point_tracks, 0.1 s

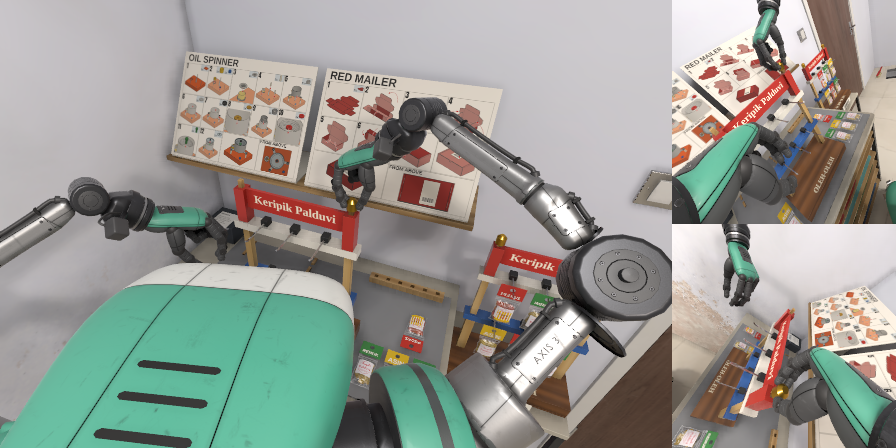R 32 -44 690, -3 80 60, -85 -34 40, 15, tips 14 32 124, 24 60 126, 6 63 125, -10 43 56, -22 42 51. L -246 66 672, 22 79 57, -80 48 -35, 26, tips 15 -27 124, 23 -67 126, 7 -67 126, -10 -40 66, -21 -39 59. Base. Camera 841, 3 -81 -59
0: (355.6, 144.6, 0.618)
1: (359.1, 203.7, 0.683)
2: (343.6, 198.2, 0.697)
3: (0.014, 0.032, 0.124)
4: (0.024, 0.060, 0.126)
5: (0.006, 0.063, 0.125)
6: (-0.010, 0.043, 0.056)
7: (-0.022, 0.042, 0.051)
10: (178.3, 206.6, 0.604)
11: (196.6, 263.4, 0.664)
12: (218.7, 251.3, 0.680)
13: (0.015, -0.027, 0.124)
14: (0.023, -0.067, 0.126)
15: (0.007, -0.067, 0.126)
16: (-0.010, -0.040, 0.066)
17: (-0.021, -0.039, 0.059)
base: (0.000, 0.000, 0.000)

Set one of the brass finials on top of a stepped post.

0: (355.5, 145.7, 0.619)
1: (355.7, 203.4, 0.688)
2: (346.8, 200.2, 0.696)
3: (0.014, 0.038, 0.122)
4: (0.023, 0.058, 0.124)
5: (0.006, 0.060, 0.124)
6: (-0.011, 0.043, 0.056)
10: (178.4, 206.6, 0.604)
11: (196.7, 263.4, 0.664)
12: (218.7, 251.3, 0.681)
13: (0.015, -0.027, 0.125)
17: (-0.022, -0.039, 0.059)
